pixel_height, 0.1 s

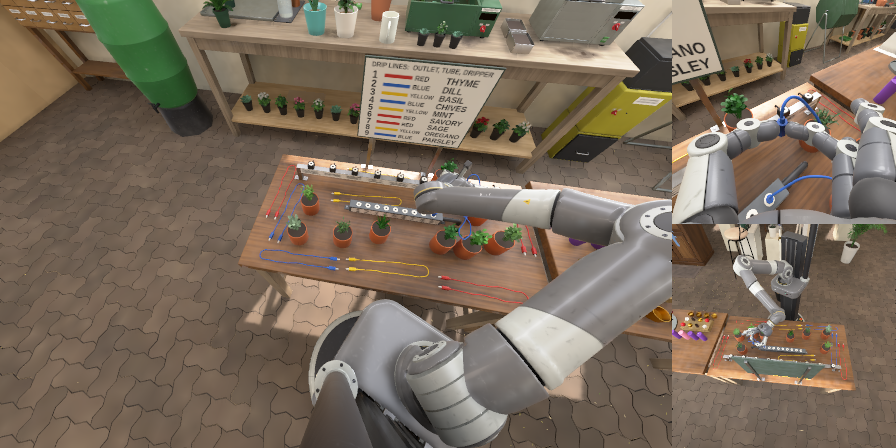R 477 644 532, 73 41 55, 62 -6 -78, 6, tips 0 -18 159, 30 96 176, 0 11 161, -30 98 175. Base. Head 35 61. Camera 857, 0 87 49, 100 0 0

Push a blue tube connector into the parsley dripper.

R456183174504496496494t500516490i500500500m500474483 B500500500
